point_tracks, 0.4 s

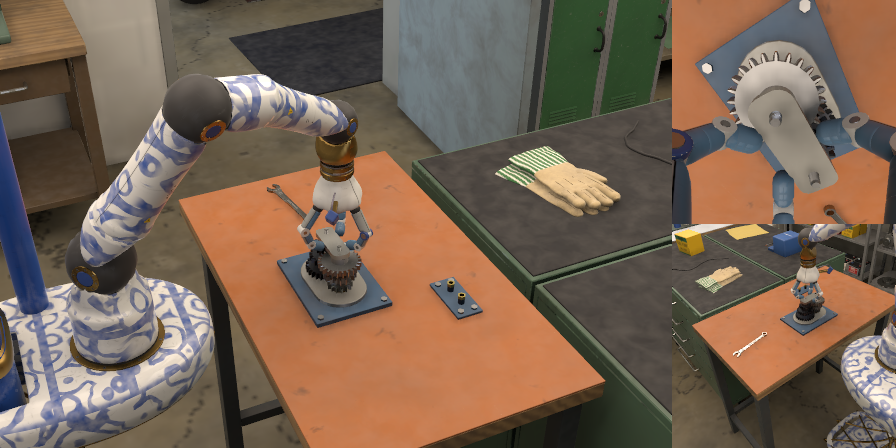R 4 36 1681, 1 83 56, -81 -32 49, 43, tips 0 -27 132, 32 18 135, -23 12 132. Base. Camera 1078, -2 -82 -57
0: (336.4, 186.9, 1.614)
1: (351.3, 248.1, 1.665)
2: (323.5, 236.9, 1.696)
3: (0.000, -0.027, 0.132)
4: (0.032, 0.018, 0.135)
5: (-0.023, 0.012, 0.132)
base: (0.000, 0.000, 0.000)

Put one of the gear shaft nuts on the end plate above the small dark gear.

0: (345.6, 173.0, 1.585)
1: (365.8, 235.5, 1.633)
2: (336.1, 223.0, 1.673)
3: (0.000, -0.032, 0.134)
4: (0.031, 0.017, 0.136)
5: (-0.028, 0.016, 0.134)
